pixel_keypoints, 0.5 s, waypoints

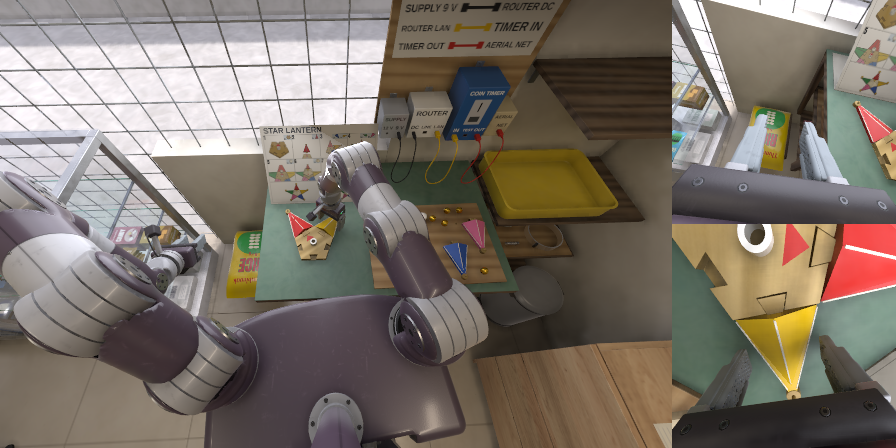R -20 -11 1005, -1 50 87, -82 -50 28, 80. L -417 48 770, -5 -36 93, 100 -6 3, 40. Base. Camera 890, 0 -50 -86

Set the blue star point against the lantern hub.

R526461407531509403516473430 L336553500 B500500500
